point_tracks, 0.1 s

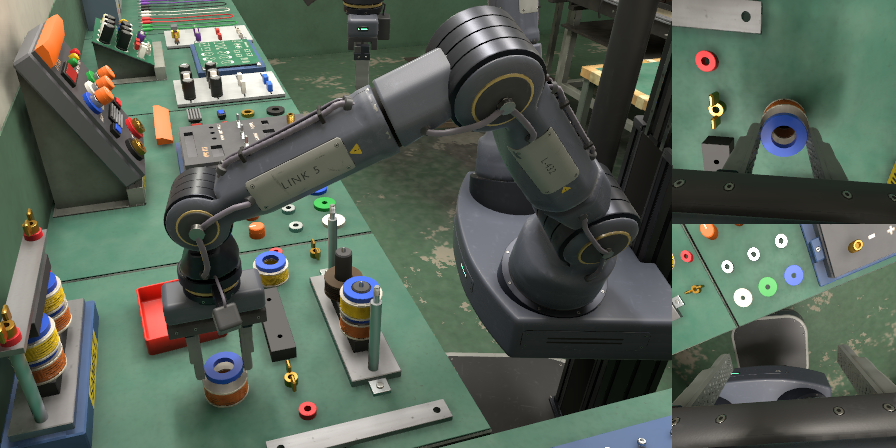R 44 -245 1054, 0 84 55, 2 -55 84, 110. L -139 171 752, 0 84 55, -96 15 -23, 47. Base. Camera 604, 0 -84 -55
0: (361.7, 9.9, 0.988)
1: (360.6, 95.3, 0.999)
2: (359.8, 68.8, 1.108)
10: (211.3, 285.6, 0.686)
11: (194.8, 367.2, 0.744)
12: (249.2, 356.1, 0.759)
base: (0.000, 0.000, 0.000)

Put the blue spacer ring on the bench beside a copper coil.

0: (361.7, 10.0, 0.988)
1: (360.5, 95.3, 0.999)
2: (359.8, 68.8, 1.108)
10: (212.5, 293.4, 0.692)
11: (199.9, 372.9, 0.751)
12: (246.1, 363.4, 0.764)
